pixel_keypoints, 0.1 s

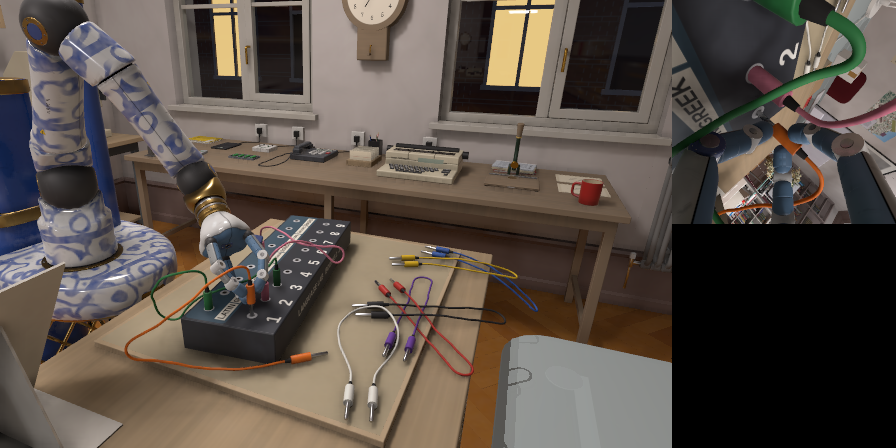R -143 105 721, 47 75 -46, 34 -64 -69, 16, tips 0 -21 147, 13 6 146, -12 5 146. Base. Camera 478, 1 -93 -36

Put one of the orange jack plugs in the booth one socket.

R386511500410600493413590508t500500500i491499497m508500497 B500500500
